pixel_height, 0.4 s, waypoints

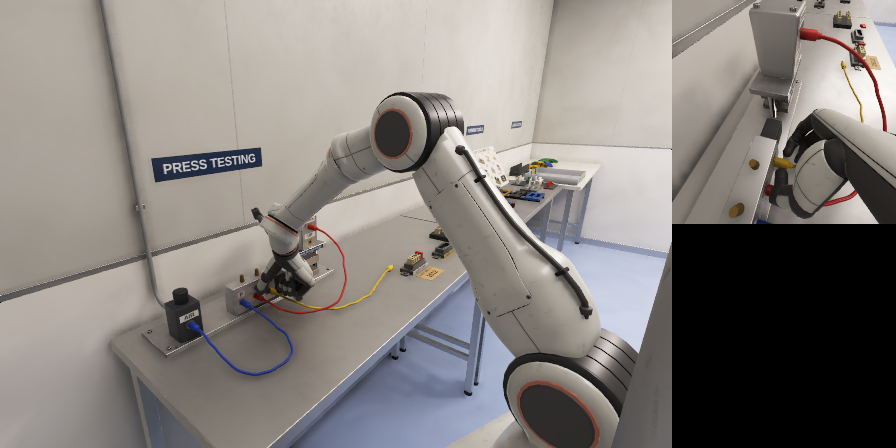R -186 493 898, -54 84 10, 64 33 69, 11, tips 25 44 155, 25 90 157, 9 62 105, -14 57 93, -30 56 82. Base. Camera 529, 0 30 95, 100 1 0

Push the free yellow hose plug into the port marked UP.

R276287066499500500500t500499500i500500500m500500500r500500500l500500502
